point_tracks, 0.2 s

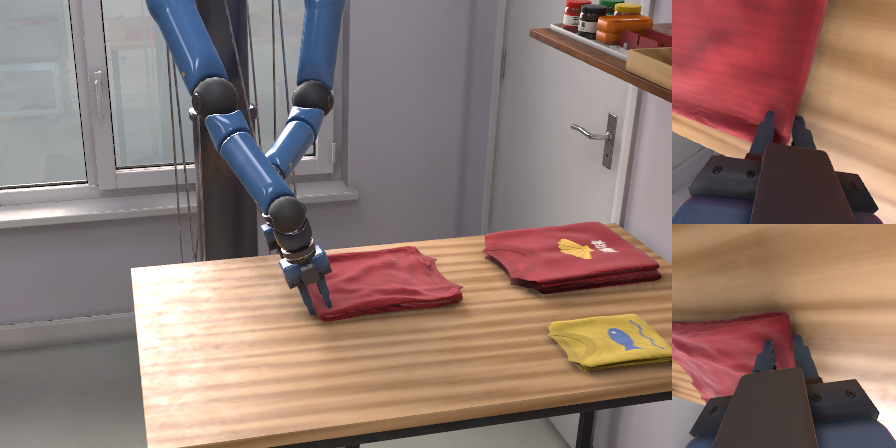R -37 170 1963, 28 85 45, -92 37 -13, 28. L -87 101 2127, 30 88 37, -92 37 -14, 28. Base. Camera 944, 1 -92 -39
0: (300.9, 256.2, 1.909)
1: (327.9, 298.7, 1.967)
2: (307.1, 307.4, 1.960)
10: (280.4, 220.9, 2.083)
11: (287.4, 270.7, 2.124)
12: (306.7, 262.9, 2.130)
base: (0.000, 0.000, 0.000)

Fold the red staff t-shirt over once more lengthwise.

0: (301.2, 256.2, 1.909)
1: (328.1, 298.8, 1.967)
2: (307.3, 307.4, 1.961)
10: (280.7, 220.8, 2.082)
11: (287.7, 270.6, 2.123)
12: (307.0, 262.8, 2.130)
